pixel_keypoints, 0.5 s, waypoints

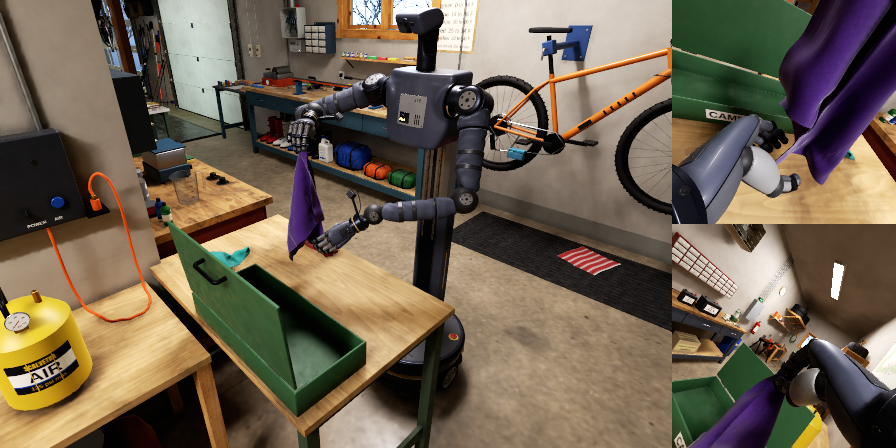R -106 -245 1333, -11 96 -24, -16 -26 -95, 0, tips 17 47 121, 19 60 126, 4 55 125, -13 51 122, -27 54 109. L -56 52 1494, -61 25 75, 60 -47 65, 49, tips 15 -15 125, 21 -79 126, 4 -79 125, -13 -79 121, -28 -81 110. Base. Camera 926, -2 -89 -46

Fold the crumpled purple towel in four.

R472339500t502519490i501481492m501494497r500500500l500500500 L504508499488515495479526503t500491500i500511500m500510500r500510500l500507500 B500500500
